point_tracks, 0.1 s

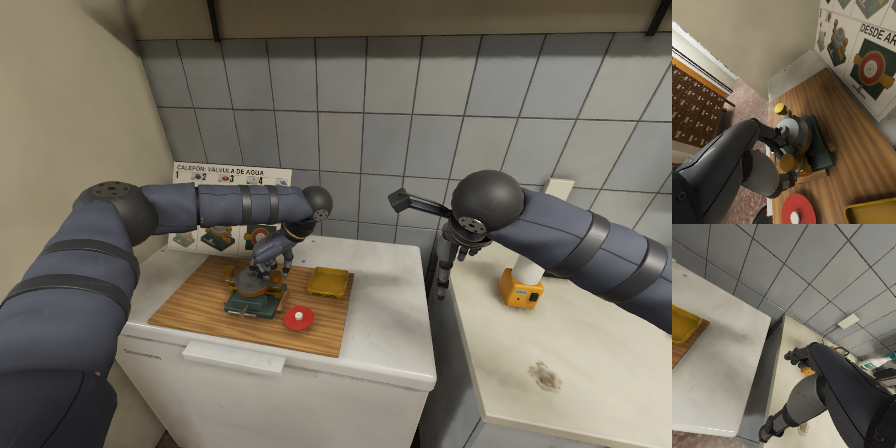R 202 89 496, 0 86 52, 40 -47 78, 96, tips 15 -12 123, 21 106 124, 4 106 125, -13 107 122, -28 104 102. L -148 119 648, 0 86 52, 100 -1 2, 24, tips 15 -27 124, 25 -65 126, 6 -66 125, -10 -43 56, -22 -42 51. Base. Camera 554, 0 -86 -52
0: (458.6, 214.3, 0.434)
1: (440.3, 291.6, 0.451)
2: (445.6, 253.1, 0.542)
3: (0.015, -0.012, 0.123)
4: (0.021, 0.106, 0.124)
5: (0.004, 0.106, 0.125)
6: (-0.013, 0.107, 0.122)
7: (-0.028, 0.104, 0.102)
10: (268.0, 230.5, 0.586)
11: (283.3, 271.9, 0.648)
12: (265.3, 272.1, 0.647)
13: (0.015, -0.027, 0.124)
14: (0.025, -0.065, 0.126)
15: (0.006, -0.066, 0.125)
16: (-0.010, -0.043, 0.056)
17: (-0.022, -0.042, 0.051)
base: (0.000, 0.000, 0.000)

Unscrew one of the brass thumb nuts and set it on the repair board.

0: (458.3, 214.2, 0.434)
1: (439.9, 291.5, 0.451)
2: (445.4, 253.0, 0.541)
10: (267.7, 230.6, 0.585)
11: (282.3, 274.9, 0.639)
12: (265.8, 269.2, 0.656)
13: (0.015, -0.024, 0.124)
14: (0.025, -0.067, 0.125)
15: (0.006, -0.068, 0.124)
17: (-0.021, -0.041, 0.051)
